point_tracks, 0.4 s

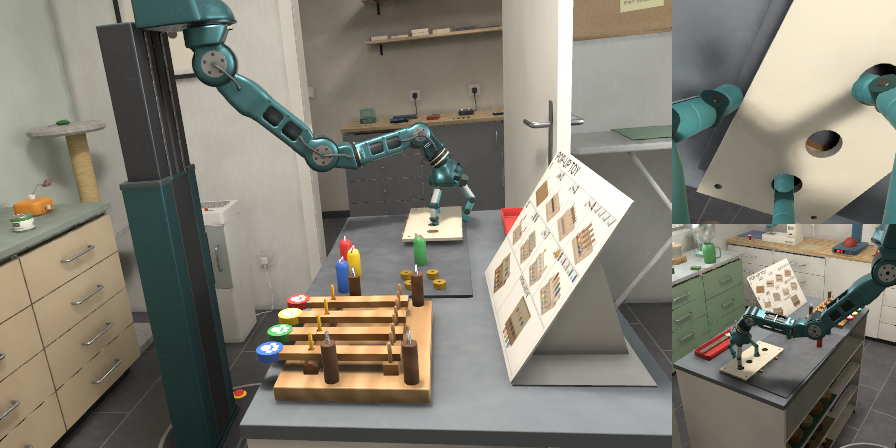R 310 -18 1524, 10 96 28, -97 3 22, 93, tips 0 -44 153, 52 30 153, -52 30 153. Base. Camera 466, -10 -96 -28
0: (445.4, 173.9, 1.491)
1: (468.2, 215.6, 1.511)
2: (426.6, 217.2, 1.537)
3: (0.000, -0.044, 0.153)
4: (0.052, 0.030, 0.153)
5: (-0.052, 0.030, 0.153)
base: (0.000, 0.000, 0.000)

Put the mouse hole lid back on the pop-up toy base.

0: (445.1, 171.6, 1.489)
1: (464.5, 213.6, 1.512)
2: (429.7, 214.9, 1.533)
3: (0.000, -0.030, 0.149)
4: (0.030, 0.017, 0.151)
5: (-0.029, 0.016, 0.150)
